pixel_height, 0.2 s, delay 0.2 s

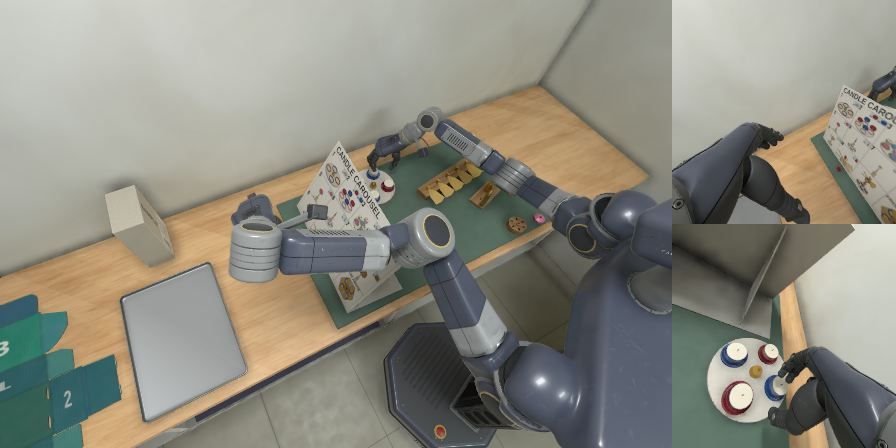R 203 905 778, 0 100 1, -100 0 -3, 43, tips 15 18 124, 23 77 126, 6 76 125, -10 41 61, -22 40 55. L -101 593 341, 14 97 18, 45 10 -89, 96, tips 15 12 123, 21 -106 124, 4 -106 125, -13 -107 122, -28 -104 102. Base. Camera 981, 3 86 51, 100 -4 0

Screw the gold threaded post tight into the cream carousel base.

R409169098499478500501t500499500i500500500m500500501r500500504l501499505 L274227388 B500500500
